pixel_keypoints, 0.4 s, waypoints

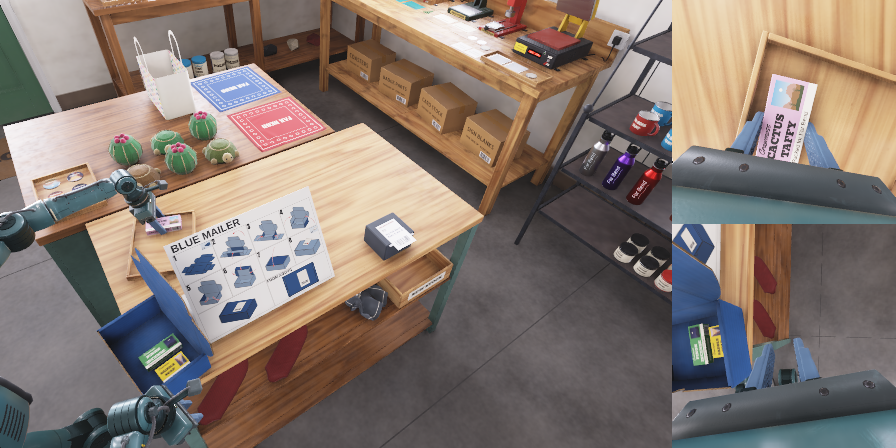R -313 406 900, 16 37 92, 74 56 -36, 28. L -585 1 1398, 23 60 76, 29 70 -65, 54. Base. Camera 1054, 4 -69 -72

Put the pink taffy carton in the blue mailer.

R325783500 L291453442315501448313480445 B500500500
